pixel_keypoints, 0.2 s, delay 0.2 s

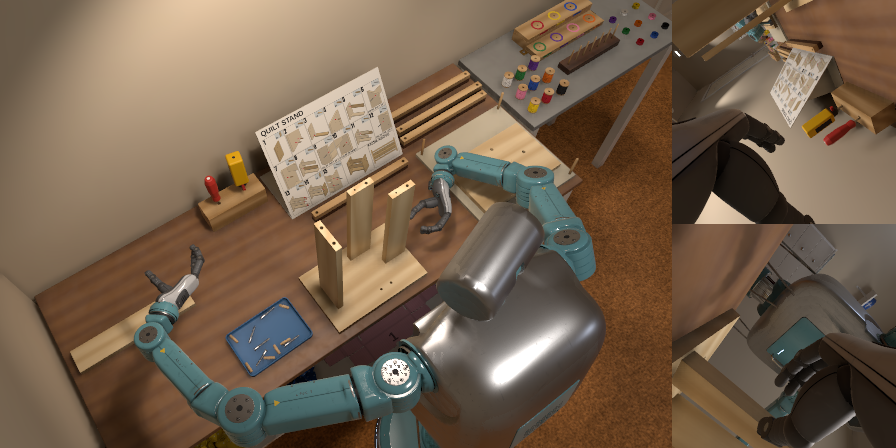R 227 -4 1685, -81 51 -28, 58 69 -43, 38, tips 15 20 124, 21 73 125, 4 73 125. L -395 94 1471, -48 -64 60, -87 44 -22, 96, tips 15 12 123, 21 -105 125, 4 -106 125. Base. Camera 2397, -2 -51 -86

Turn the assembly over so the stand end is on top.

R614464500573484501588508499t500499501i500500500m500500500 L379604532354552541397543533t500499500i500500500m500500500 B500500500
